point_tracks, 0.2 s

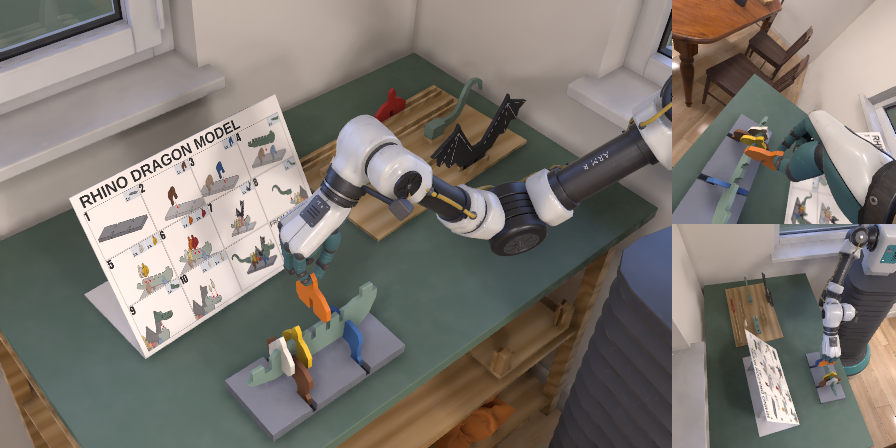R -37 78 1257, -3 69 73, -81 41 -43, 0, tips 15 35 124, 16 55 125, 7 44 71, -10 40 63, -22 39 57. Base. Camera 1152, 3 -72 -70
0: (311.7, 219.6, 1.170)
1: (316.0, 271.7, 1.261)
2: (305.1, 277.5, 1.253)
3: (0.015, 0.035, 0.124)
4: (0.016, 0.055, 0.125)
5: (0.007, 0.044, 0.071)
6: (-0.010, 0.040, 0.063)
7: (-0.022, 0.039, 0.057)
base: (0.000, 0.000, 0.000)

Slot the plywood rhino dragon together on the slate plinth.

0: (313.0, 228.8, 1.162)
1: (316.6, 282.4, 1.251)
2: (306.1, 288.5, 1.242)
3: (0.015, 0.038, 0.123)
4: (0.016, 0.052, 0.124)
5: (0.006, 0.044, 0.071)
7: (-0.021, 0.039, 0.057)
